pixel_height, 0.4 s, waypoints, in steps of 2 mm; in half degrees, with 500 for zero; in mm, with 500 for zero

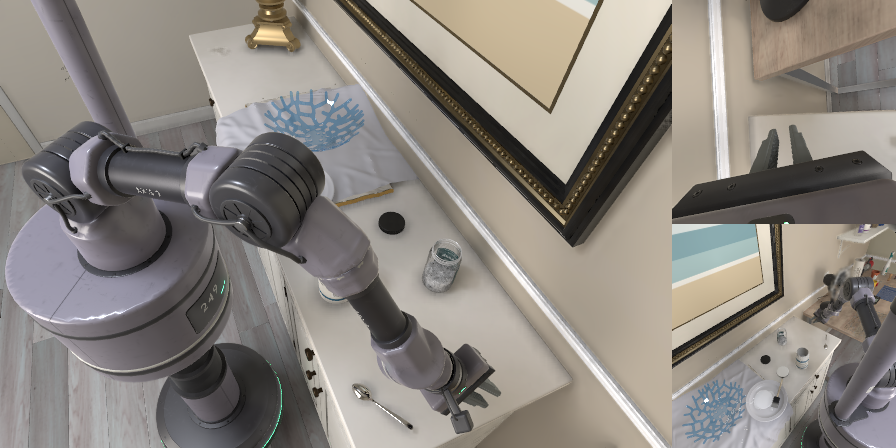R 275 782 251, 64 77 4, -67 59 -46, 20. Camera 1764, 0 77 64, 100 0 0

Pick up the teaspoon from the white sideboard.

R490410493525485479500
